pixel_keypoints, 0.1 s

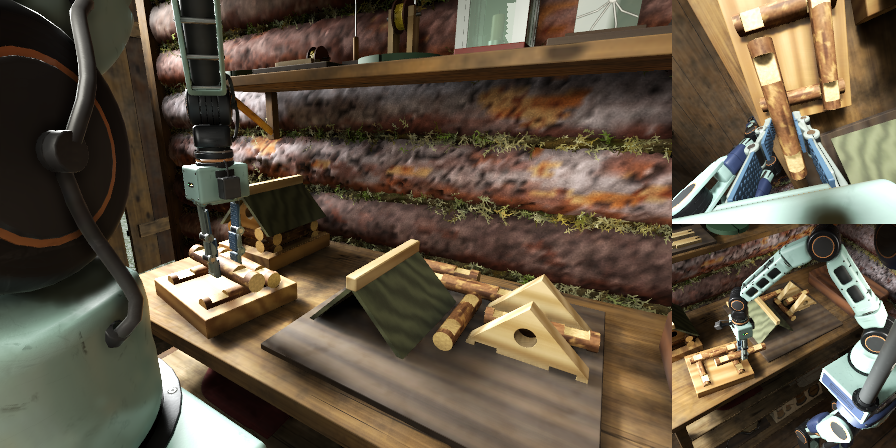R -208 71 683, 1 96 28, 69 -21 69, 32. Base. Camera 391, -1 -96 -29

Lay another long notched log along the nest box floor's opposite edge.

R369463540370555557379550523 B500500500
